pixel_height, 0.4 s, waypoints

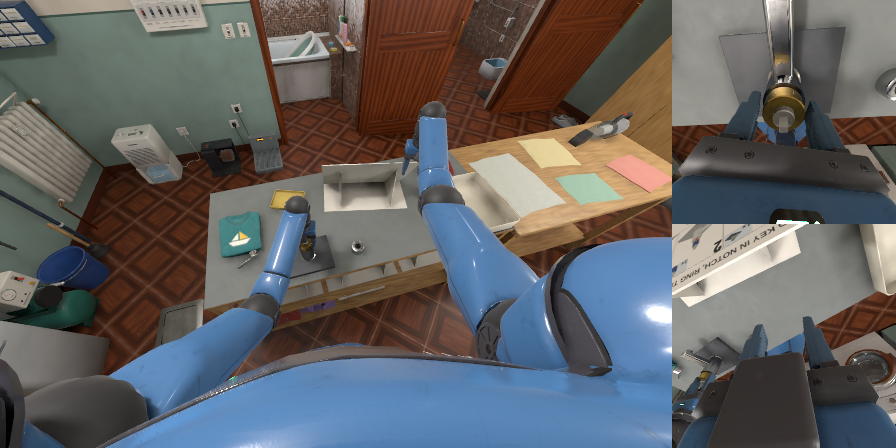R 290 600 649, 0 100 0, 99 0 -15, 49. L -120 773 432, 0 100 0, 100 0 2, 58. Base. Camera 899, 0 83 56, 100 0 0

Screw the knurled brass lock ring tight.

R411170299 L304242126501430500500 B500500500
